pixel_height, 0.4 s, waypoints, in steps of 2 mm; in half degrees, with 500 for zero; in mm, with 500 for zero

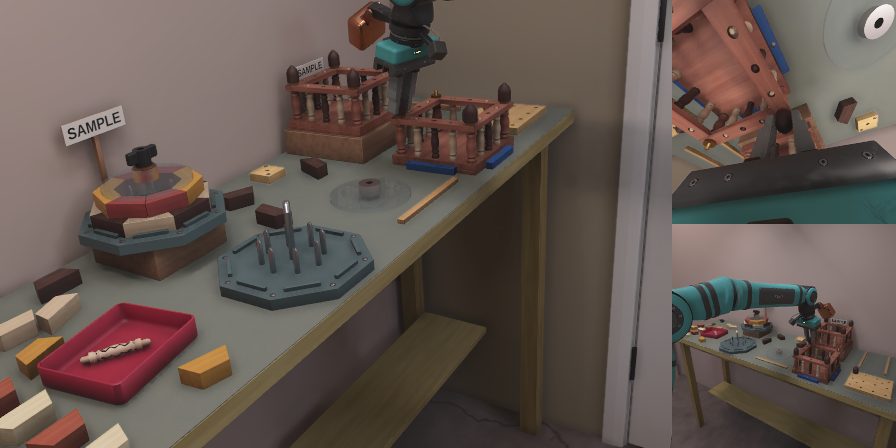R 81 353 1291, -16 97 18, -74 0 -67, 22. Camera 1324, -4 41 91, 100 9 0

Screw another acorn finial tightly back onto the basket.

R398103486501602500478
